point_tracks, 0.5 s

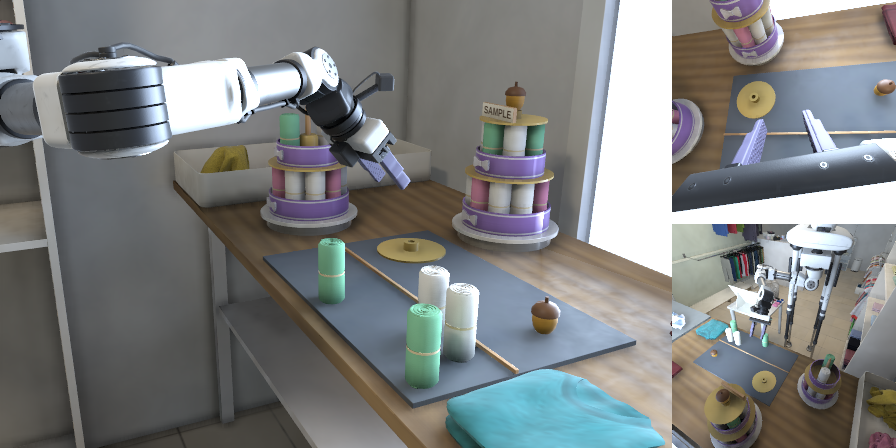R 86 -77 1053, 55 59 59, 58 25 -78, 51. Base. Camera 449, 0 -95 -31
0: (348.1, 125.0, 0.982)
1: (374.3, 171.5, 1.081)
2: (402.6, 179.8, 1.025)
base: (0.000, 0.000, 0.000)

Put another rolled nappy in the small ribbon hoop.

0: (375.0, 165.4, 0.879)
1: (401.3, 212.8, 0.978)
2: (434.4, 224.5, 0.922)
